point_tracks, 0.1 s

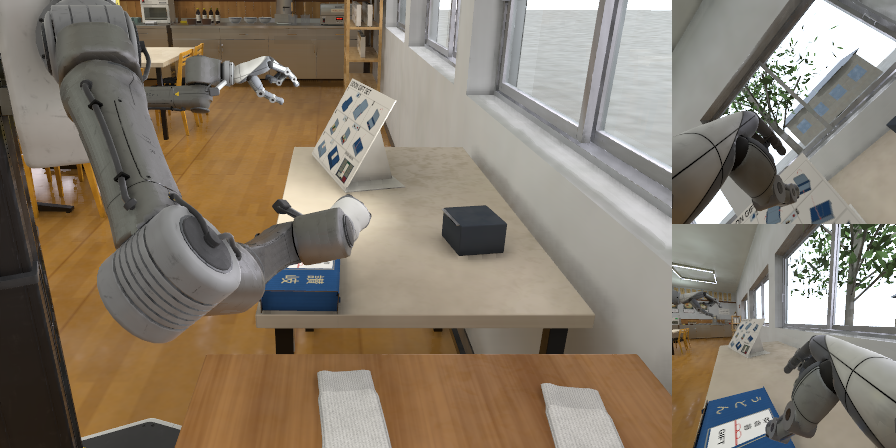R -10 14 1091, -25 37 90, 64 -63 44, 49, tips 11 6 134, 16 96 136, 7 47 80, -10 44 71. L -133 -359 1565, 74 52 43, -66 68 32, 30, tips 13 -19 134, 16 -82 135, 7 -47 81, -11 -43 71. Base. Camera 573, 0 -92 -39
0: (346.9, 205.0, 0.983)
1: (317.9, 242.2, 1.075)
2: (341.6, 218.7, 1.106)
3: (0.011, 0.006, 0.134)
4: (0.016, 0.096, 0.136)
5: (0.007, 0.047, 0.080)
6: (-0.010, 0.044, 0.071)
10: (250.2, 62.1, 1.513)
11: (280.0, 97.2, 1.573)
12: (291.7, 83.4, 1.557)
13: (0.013, -0.019, 0.134)
14: (0.016, -0.082, 0.135)
15: (0.007, -0.047, 0.081)
16: (-0.011, -0.043, 0.071)
base: (0.000, 0.000, 0.000)

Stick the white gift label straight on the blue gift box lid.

0: (366.1, 198.1, 0.953)
1: (352.7, 240.8, 1.052)
2: (374.6, 212.5, 1.074)
5: (0.007, 0.047, 0.081)
10: (249.9, 62.1, 1.512)
11: (278.7, 98.3, 1.574)
12: (292.3, 82.2, 1.555)
13: (0.012, -0.013, 0.134)
14: (0.016, -0.088, 0.135)
15: (0.006, -0.047, 0.081)
